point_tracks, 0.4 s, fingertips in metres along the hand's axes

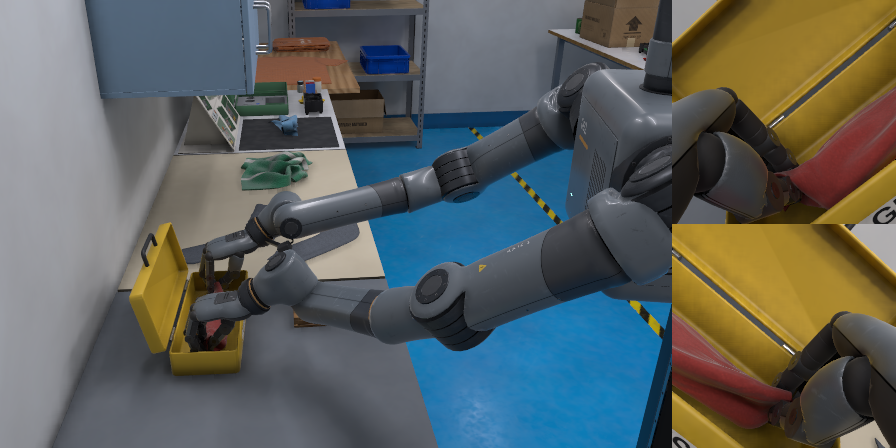R -251 133 1355, -30 89 34, -94 -20 -29, 0, tips 15 40 123, 24 54 126, 6 45 123, -13 49 121. L -236 216 1186, -29 86 43, 96 28 9, 0, tips 16 -39 124, 24 -54 126, 6 -51 125, -13 -49 121. Base. Camera 1495, -1 -90 -43
0: (227.5, 236.0, 1.313)
1: (218.4, 288.0, 1.358)
2: (208.8, 286.4, 1.352)
3 thumb: (0.015, 0.040, 0.123)
4 index: (0.024, 0.054, 0.126)
5 middle: (0.006, 0.045, 0.123)
6 ring: (-0.013, 0.049, 0.121)
10: (219.1, 288.4, 1.135)
11: (210.2, 343.6, 1.187)
12: (199.4, 340.7, 1.185)
13 thumb: (0.016, -0.039, 0.124)
14 index: (0.024, -0.054, 0.126)
15 middle: (0.006, -0.051, 0.125)
16 ring: (-0.013, -0.049, 0.121)
base: (0.000, 0.000, 0.000)

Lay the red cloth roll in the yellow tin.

0: (227.4, 236.2, 1.313)
1: (224.4, 289.2, 1.361)
2: (202.8, 285.6, 1.348)
3 thumb: (0.017, 0.024, 0.123)
4 index: (0.025, 0.069, 0.123)
5 middle: (0.006, 0.066, 0.124)
6 ring: (-0.015, 0.067, 0.121)
10: (219.0, 289.0, 1.135)
11: (217.2, 346.0, 1.189)
12: (192.3, 339.3, 1.184)
13 thumb: (0.017, -0.024, 0.123)
14 index: (0.025, -0.069, 0.123)
15 middle: (0.006, -0.067, 0.124)
16 ring: (-0.015, -0.067, 0.121)
